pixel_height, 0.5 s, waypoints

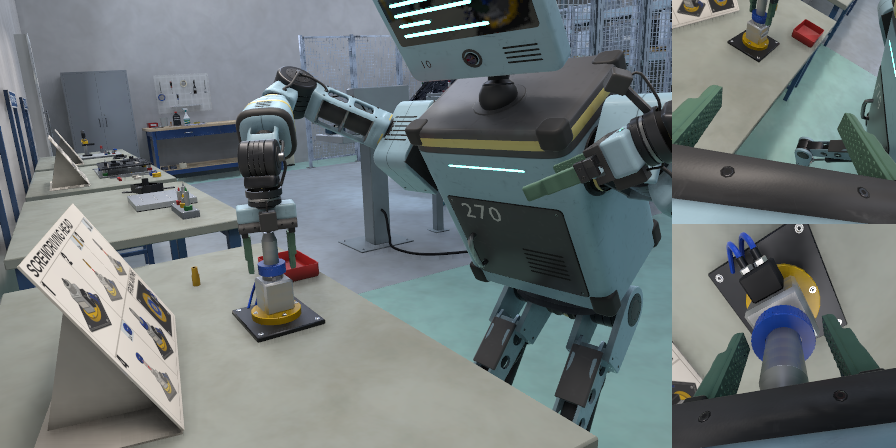R -148 316 982, 1 100 0, 98 -1 21, 70. L 288 136 721, -67 42 61, 64 -9 76, 110. Base. Camera 432, -2 24 97, 100 7 0

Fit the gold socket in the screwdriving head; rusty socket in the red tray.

R271263116500511500460 L549179296 B500500500
